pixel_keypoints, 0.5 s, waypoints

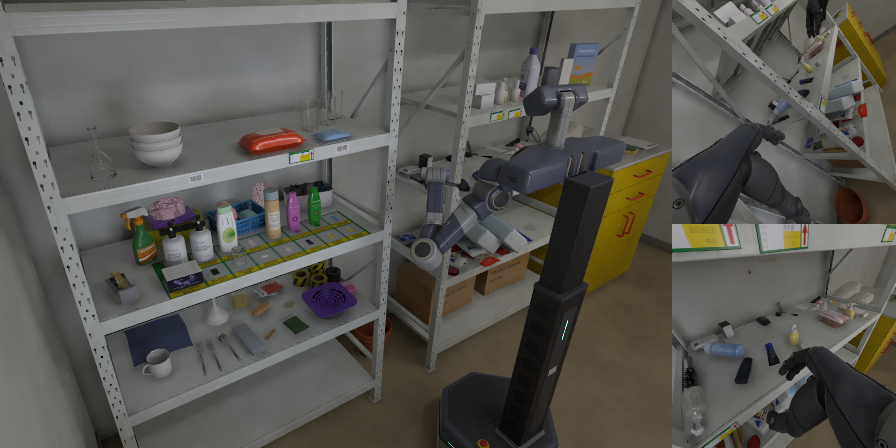R 809 -279 2094, -58 58 57, 36 -44 82, 53, tips 15 13 124, 24 81 125, 6 81 126, -10 40 66, -22 39 59. L 400 -106 1867, -6 67 74, -35 68 -64, 96, tips 15 11 123, 24 -105 124, 6 -106 126, -10 -40 66, -21 -39 59. Base. Camera 942, 0 -88 -47

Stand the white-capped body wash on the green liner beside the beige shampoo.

R696382499674412500675404500t500500500i500500500m500500500r500499499l500500500 L603427500593473502599447498t500501500i500500500m500500500r500500500l500500500 B498418500
